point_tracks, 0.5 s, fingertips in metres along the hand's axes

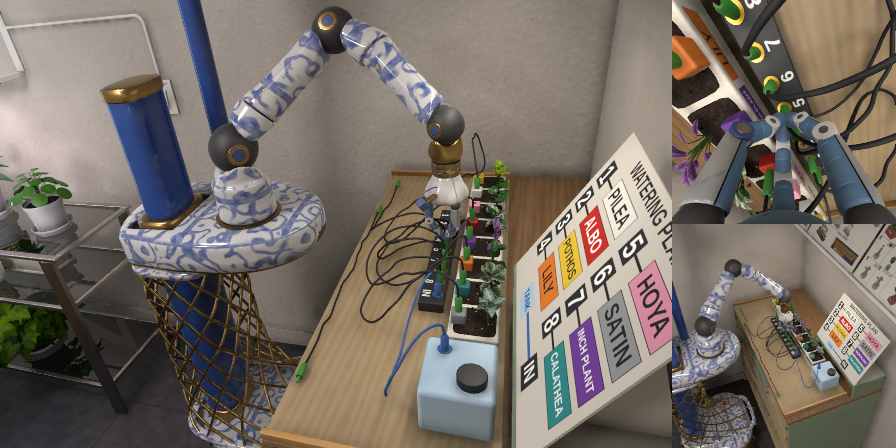R 247 23 1076, 12 87 48, -29 -43 86, 0, tips 0 -5 147, 5 4 148, -7 3 148. Base. Camera 661, -11 -86 -50
0: (445.3, 184.6, 1.018)
1: (448.1, 235.5, 1.067)
2: (443.7, 231.5, 1.084)
3 thumb: (0.000, -0.005, 0.147)
4 index: (0.005, 0.004, 0.148)
5 middle: (-0.007, 0.003, 0.148)
base: (0.000, 0.000, 0.000)

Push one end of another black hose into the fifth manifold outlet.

0: (446.0, 189.8, 1.024)
1: (448.3, 240.2, 1.073)
2: (443.9, 236.1, 1.090)
3 thumb: (0.000, 0.002, 0.144)
4 index: (-0.004, -0.002, 0.142)
5 middle: (0.005, -0.002, 0.142)
